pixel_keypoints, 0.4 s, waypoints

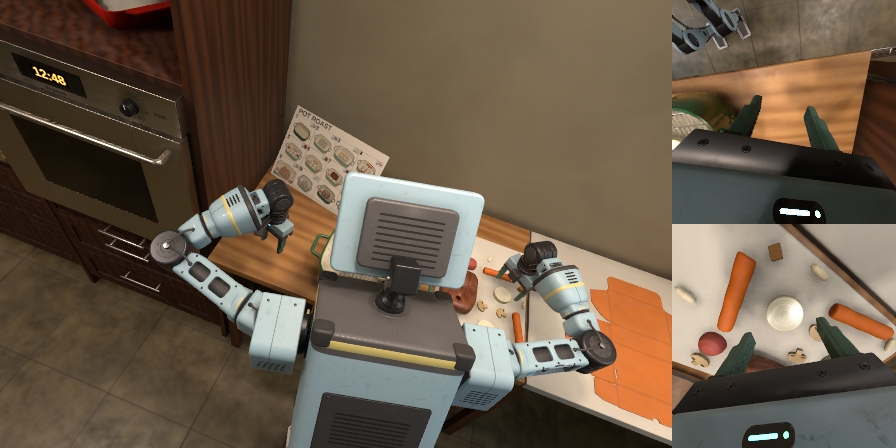R 603 218 1422, -15 62 77, 44 74 -51, 86. L -200 59 1275, -20 66 73, -75 -58 32, 60. Base. Camera 2081, 15 -62 -77

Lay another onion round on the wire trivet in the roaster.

R684570515659580512676614516 L439488500 B500500500
